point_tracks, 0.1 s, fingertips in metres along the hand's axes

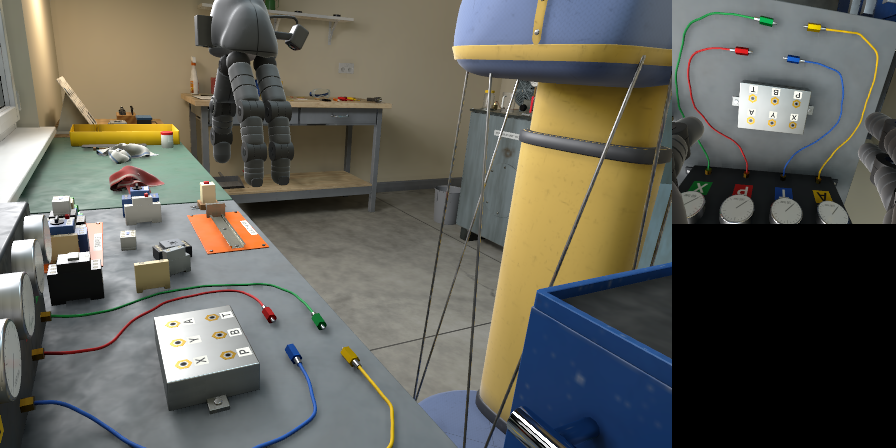R -113 -82 574, -4 96 27, 49 25 -83, 143, tips 0 -84 177, 15 82 179, -15 82 179. Camera 391, 5 -95 -31
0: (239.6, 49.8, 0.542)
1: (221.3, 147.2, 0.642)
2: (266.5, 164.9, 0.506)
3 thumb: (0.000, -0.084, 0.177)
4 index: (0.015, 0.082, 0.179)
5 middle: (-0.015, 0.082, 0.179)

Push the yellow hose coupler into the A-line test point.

0: (250.1, 67.2, 0.581)
1: (234.2, 164.4, 0.662)
2: (272.4, 168.0, 0.534)
3 thumb: (0.000, -0.075, 0.176)
4 index: (0.015, 0.072, 0.178)
5 middle: (-0.015, 0.072, 0.178)
